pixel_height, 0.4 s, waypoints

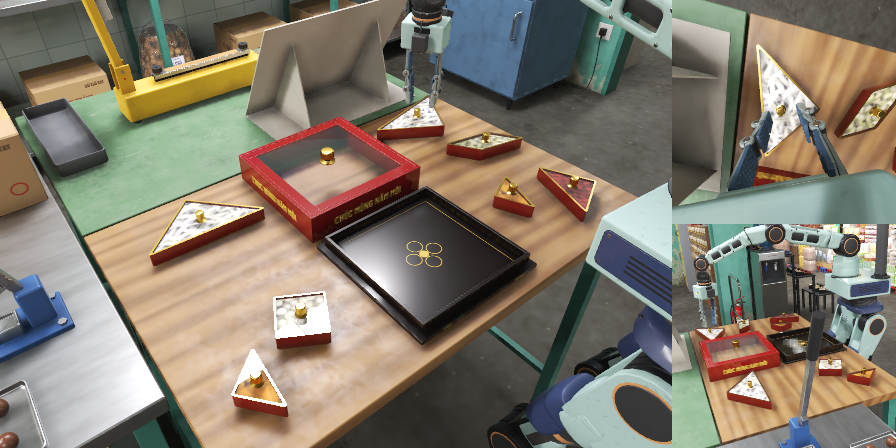R 191 571 1152, 3 100 5, 91 -1 -42, 44. Camera 656, -1 64 77, 100 2 0

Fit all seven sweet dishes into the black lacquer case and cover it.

R418096079501500500500
